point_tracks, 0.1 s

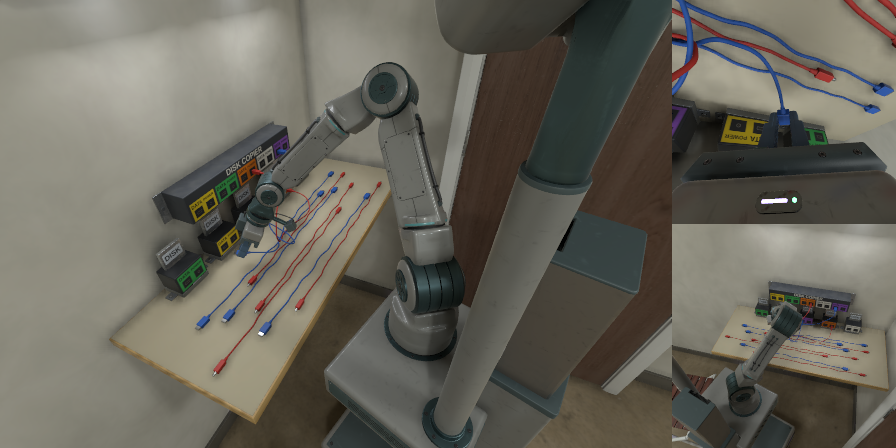R -262 74 909, -46 71 52, 6 62 -79, 16. Base. Camera 676, -4 -78 -62
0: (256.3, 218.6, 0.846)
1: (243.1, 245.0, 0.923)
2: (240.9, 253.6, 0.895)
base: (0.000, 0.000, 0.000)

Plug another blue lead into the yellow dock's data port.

0: (254.0, 220.5, 0.849)
1: (241.9, 245.9, 0.928)
2: (239.6, 250.7, 0.912)
